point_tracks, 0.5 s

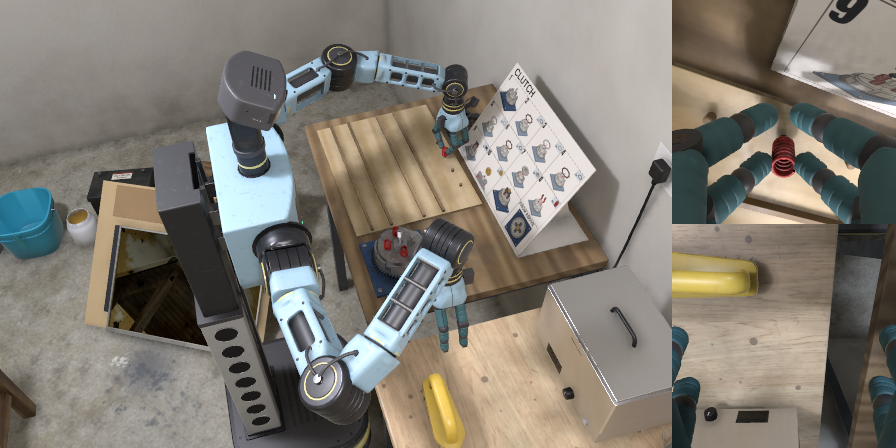R 205 174 1257, 8 64 76, -23 -73 64, 112, tips 19 -66 131, 19 66 131, -19 66 131, -19 -66 131. L 325 -225 1853, 8 65 76, 57 60 -57, 6, tips 18 11 130, 19 -12 129, -19 -15 131, -19 15 131. Base. Camera 1335, -8 -65 -76
0: (444.2, 277.0, 1.166)
1: (453.2, 342.2, 1.214)
2: (430.3, 286.1, 1.299)
3: (0.019, -0.066, 0.131)
4: (0.019, 0.066, 0.131)
5: (-0.019, 0.066, 0.131)
6: (-0.019, -0.066, 0.131)
10: (451.9, 110.9, 1.762)
11: (452.6, 146.2, 1.846)
12: (446.4, 141.3, 1.861)
13: (0.018, 0.011, 0.130)
14: (0.019, -0.012, 0.129)
15: (-0.019, -0.015, 0.131)
16: (-0.019, 0.015, 0.131)
base: (0.000, 0.000, 0.000)

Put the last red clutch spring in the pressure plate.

0: (443.9, 277.1, 1.165)
1: (453.1, 342.3, 1.214)
2: (430.1, 286.2, 1.299)
10: (446.4, 111.8, 1.664)
11: (447.4, 149.1, 1.747)
12: (440.9, 143.9, 1.762)
14: (0.019, -0.011, 0.129)
15: (-0.019, -0.010, 0.129)
16: (-0.019, 0.010, 0.129)
